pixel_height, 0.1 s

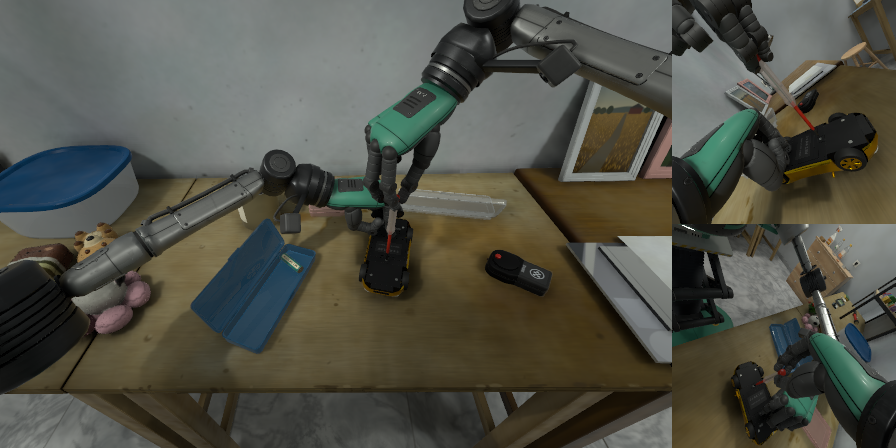R 77 242 326, -2 100 -1, -90 -2 -44, 3, tips 15 38 125, 24 55 125, 7 56 125, -10 43 56, -22 42 51. L 85 367 387, 47 88 3, -88 47 -2, 0, tips 21 -44 80, 17 -50 125, 6 -44 74, -10 -40 66, -22 -38 60. Base. Head 5 25. Camera 419, -2 67 75, 100 2 0

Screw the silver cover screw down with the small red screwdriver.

R396196175500500500497t501511496i498494498m500495498r500499500l501499501 L387232050500500500500t500500500i500497500m500500500r500500500l500500500 B500500500 E499500
